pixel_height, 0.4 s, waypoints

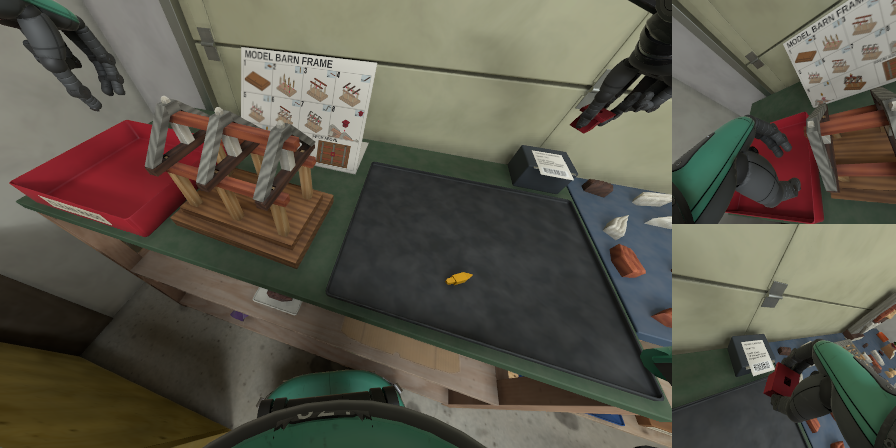R 473 195 412, 2 99 13, 90 -7 42, 27, tips 15 33 125, 23 75 127, 2 74 127, -10 40 66, -21 39 59. L -360 147 373, -1 100 0, 9 0 -100, 37, tips 15 -21 125, 23 -73 126, 6 -72 125, -10 -40 67, -22 -39 59. Base. Camera 447, 1 78 62, 100 -1 0

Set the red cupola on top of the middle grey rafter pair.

R537087297512448496485t500516495i500492500m501493498r500500500l499500500 L100091301t500500500i500500500m500500500r500500500l500500500 B500500500
